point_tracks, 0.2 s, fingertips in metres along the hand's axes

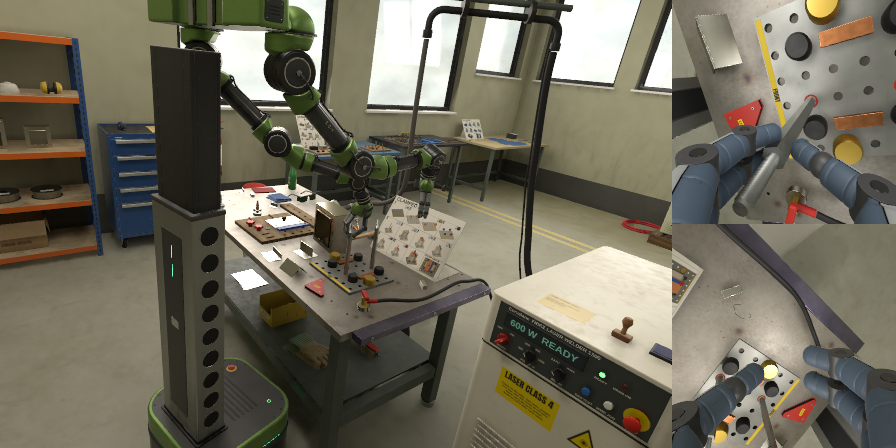R 343 -41 1644, -14 99 8, -11 7 -99, 30, tips 0 -24 145, 12 23 146, -12 23 147. L 65 42 1725, -37 89 26, 88 26 39, 9, tips 0 14 144, 12 -11 146, -12 -14 147. Base. Camera 1617, 10 -93 -36
0: (425.6, 182.9, 1.634)
1: (420.3, 212.6, 1.669)
2: (421.6, 213.1, 1.619)
3 thumb: (0.000, -0.024, 0.145)
4 index: (0.012, 0.023, 0.146)
5 middle: (-0.012, 0.023, 0.147)
10: (361.6, 207.2, 1.694)
11: (353.5, 233.9, 1.731)
12: (347.4, 232.2, 1.720)
13 thumb: (0.000, 0.014, 0.144)
14 index: (0.012, -0.011, 0.146)
15 middle: (-0.012, -0.014, 0.147)
base: (0.000, 0.000, 0.000)

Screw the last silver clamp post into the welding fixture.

0: (425.6, 182.9, 1.634)
1: (420.4, 212.6, 1.669)
2: (421.7, 213.1, 1.619)
10: (361.5, 206.9, 1.696)
11: (354.6, 234.0, 1.734)
12: (346.3, 231.8, 1.716)
13 thumb: (0.000, 0.021, 0.144)
14 index: (0.012, -0.020, 0.146)
15 middle: (-0.012, -0.022, 0.146)
